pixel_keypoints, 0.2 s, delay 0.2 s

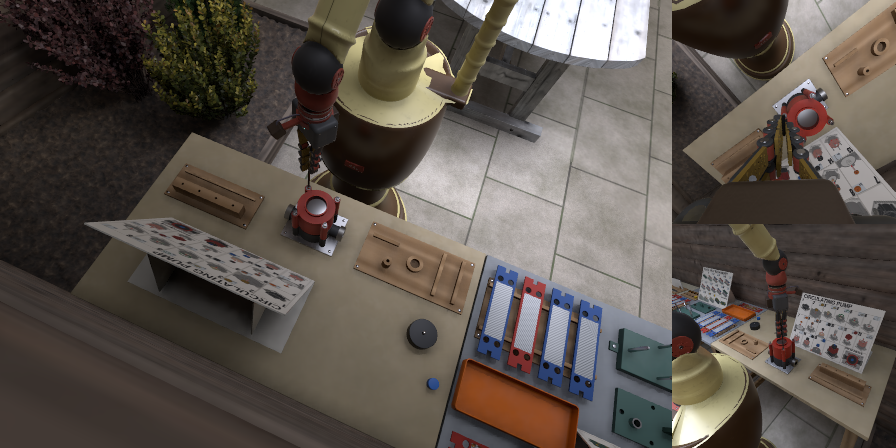R -56 -134 864, -9 43 90, 54 78 -31, 4. Base. Camera 1756, 8 -42 -91

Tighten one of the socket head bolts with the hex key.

R478362500473408499477416502 B500500500
